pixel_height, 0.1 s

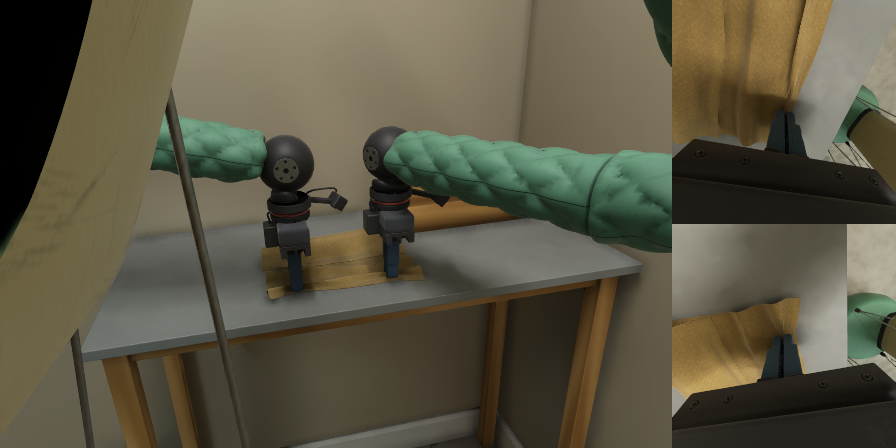R 79 386 734, 0 100 0, 19 0 -98, 3. L -86 385 698, 0 100 0, 19 0 -98, 2. Base. Camera 400, -2 37 93, 100 5 0

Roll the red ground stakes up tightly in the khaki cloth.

R389261028500500500497 L294274029500500500498 B500500500
